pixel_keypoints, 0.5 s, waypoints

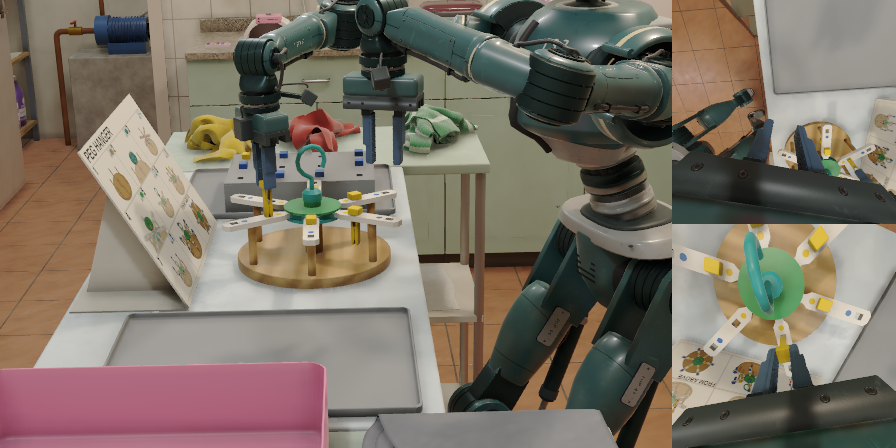R -118 -74 1888, 5 94 32, 51 25 -82, 17. L 72 -102 1660, 3 95 32, -95 -7 29, 30. Base. Camera 697, -3 -95 -32

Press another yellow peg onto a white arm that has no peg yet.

R425338502428439498433444506 L546277500531395500563398500 B500500500
